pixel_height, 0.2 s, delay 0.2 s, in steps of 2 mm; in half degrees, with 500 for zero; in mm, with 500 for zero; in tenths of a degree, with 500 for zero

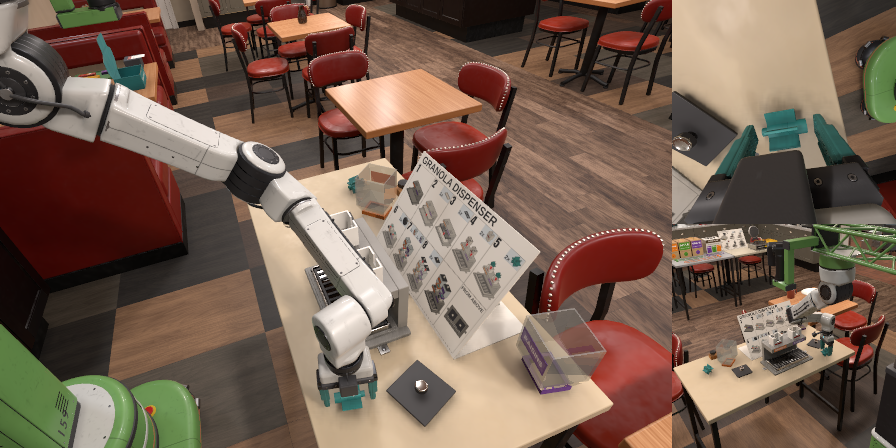R -39 753 386, 0 100 1, -99 0 -12, 80. Base. Camera 1549, -6 63 77, 100 9 0

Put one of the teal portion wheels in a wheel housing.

R349394395500500500471 B500500500
